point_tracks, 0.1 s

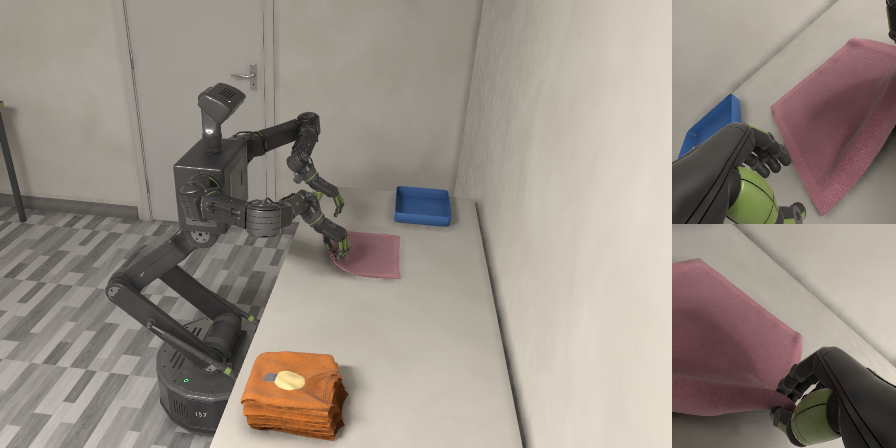R 1 99 1918, 3 89 46, 99 3 -13, 4, tips 15 40 123, 21 59 125, 4 59 125, -12 54 122, -27 56 110. L -30 -41 2117, 3 89 46, -99 -4 14, 43, tips 15 -18 124, 21 -76 125, 4 -76 125, -12 -76 122, -28 -78 109. Base. Camera 1827, 4 -88 -47
0: (334.1, 220.8, 1.863)
1: (331.8, 252.4, 1.920)
2: (338.8, 252.6, 1.917)
3: (0.015, 0.040, 0.123)
4: (0.021, 0.059, 0.125)
5: (0.004, 0.059, 0.125)
6: (-0.012, 0.054, 0.122)
7: (-0.027, 0.056, 0.110)
10: (325.7, 182.0, 2.062)
11: (318.6, 211.6, 2.121)
12: (335.4, 212.1, 2.112)
13: (0.015, -0.018, 0.124)
14: (0.021, -0.076, 0.125)
15: (0.004, -0.076, 0.125)
16: (-0.012, -0.076, 0.122)
17: (-0.028, -0.078, 0.109)
base: (0.000, 0.000, 0.000)

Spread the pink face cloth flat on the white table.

0: (334.5, 220.0, 1.862)
1: (332.8, 251.7, 1.919)
2: (338.7, 251.9, 1.916)
3: (0.017, 0.053, 0.118)
4: (0.021, 0.050, 0.122)
5: (0.005, 0.054, 0.124)
10: (325.7, 182.0, 2.062)
11: (318.7, 211.6, 2.121)
12: (335.4, 212.1, 2.112)
14: (0.021, -0.075, 0.125)
16: (-0.012, -0.077, 0.122)
